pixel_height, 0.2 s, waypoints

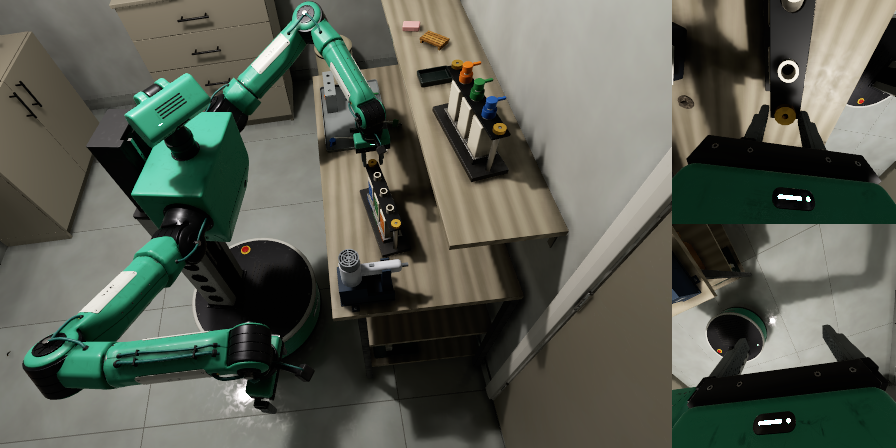R -221 919 234, 0 100 0, -11 0 -99, 110. L 14 1081 981, 0 100 0, -99 0 -11, 44. Base. Camera 1250, -8 82 56, 99 10 0

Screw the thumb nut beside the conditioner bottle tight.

R275379330500500500500 L372161169500499500500 B500500500
